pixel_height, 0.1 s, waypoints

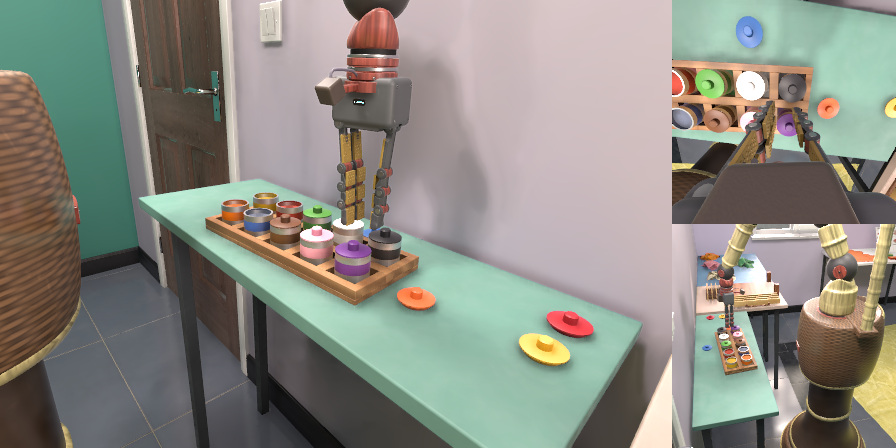R 48 176 526, 2 100 3, 79 1 -61, 28. Camera 275, 1 35 94, 100 -4 0

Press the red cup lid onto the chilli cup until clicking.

R385215097500500499500
